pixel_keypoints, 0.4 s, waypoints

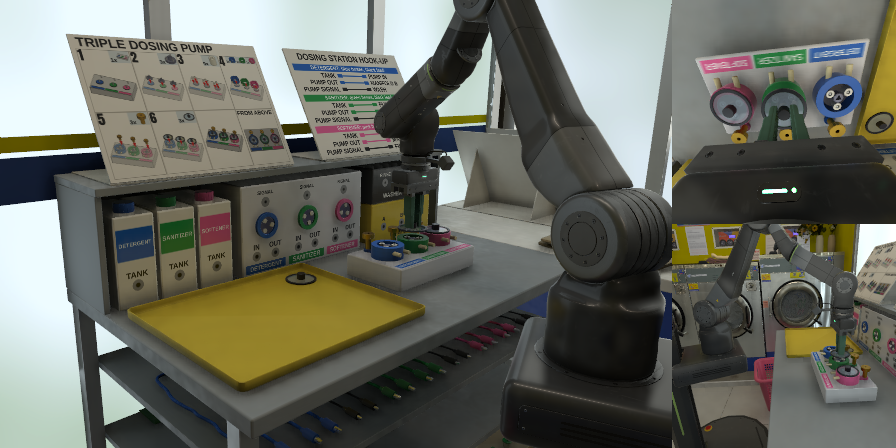R 175 -5 1296, -1 97 24, -72 16 -68, 16. Base. Camera 418, 1 -97 -24

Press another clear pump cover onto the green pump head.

R579428502579504499572507504 B500500500
